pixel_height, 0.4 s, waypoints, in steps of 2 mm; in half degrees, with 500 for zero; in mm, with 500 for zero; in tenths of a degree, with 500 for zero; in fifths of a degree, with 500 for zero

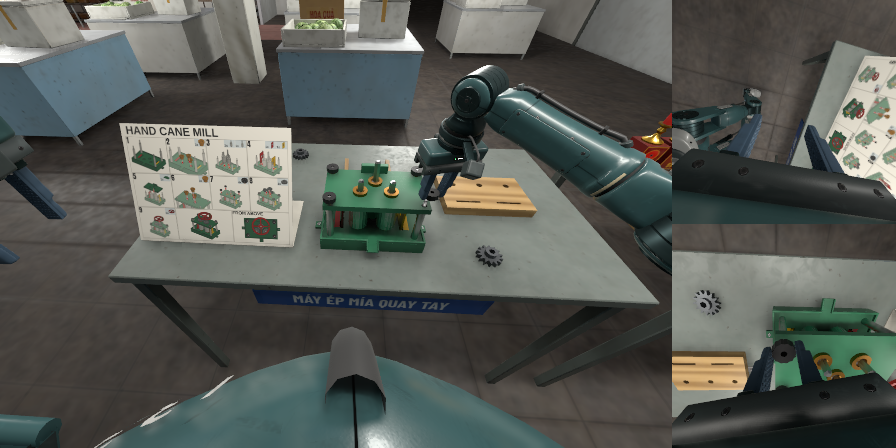R 206 345 432, -3 99 12, -98 -1 -21, 31. L -367 225 208, -1 100 0, 3 0 100, 60. Base. Head 3 46. Camera 1342, 0 72 70, 100 0 0

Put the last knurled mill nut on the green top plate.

R432192497502500500469 L026229559502500499500 B500500500
